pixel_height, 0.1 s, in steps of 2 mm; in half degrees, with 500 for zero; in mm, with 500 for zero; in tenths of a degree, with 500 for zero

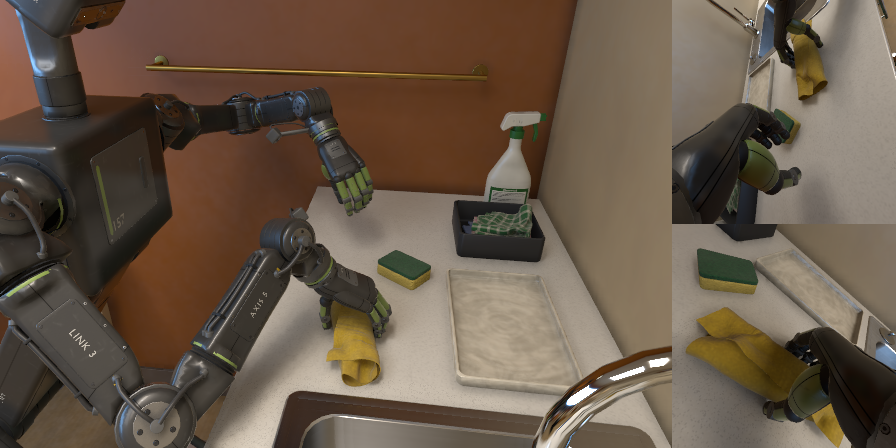R 28 554 701, -2 99 14, 100 1 10, 68, tips 15 6 124, 21 89 126, 4 88 125, -13 86 122, -27 87 109. L 24 453 971, 25 96 9, -37 1 93, 41, tips 15 -19 124, 21 -75 125, 4 -75 126, -12 -76 121, -28 -78 109. Base. Camera 1483, 0 46 89, 100 0 0

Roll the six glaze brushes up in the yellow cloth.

R350320465500500500492t500504500i500496500m500495500r500498500l500498500 L345203515500500500499t500500500i500500500m500500500r500501500l500500500 B500500500
